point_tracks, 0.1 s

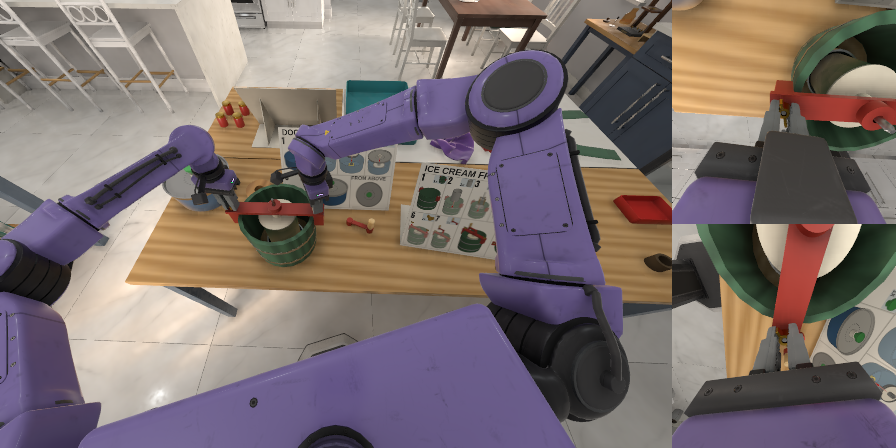R -57 -52 653, -1 53 85, -35 -80 49, 15. L -308 -58 657, -1 54 84, 99 13 -8, 15. Base. Head -16 58. Camera 739, 0 -54 -84
0: (312.4, 176.1, 0.551)
1: (317.2, 210.0, 0.644)
2: (313.5, 200.8, 0.662)
10: (211.4, 173.7, 0.556)
11: (235.9, 204.1, 0.656)
12: (224.3, 202.6, 0.659)
base: (0.000, 0.000, 0.000)
head: (-0.279, 1.004)

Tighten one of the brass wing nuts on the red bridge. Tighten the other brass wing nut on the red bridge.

0: (313.5, 176.4, 0.551)
1: (315.8, 208.6, 0.647)
2: (317.6, 203.2, 0.657)
10: (212.1, 173.4, 0.557)
11: (232.7, 204.8, 0.655)
12: (228.7, 201.2, 0.662)
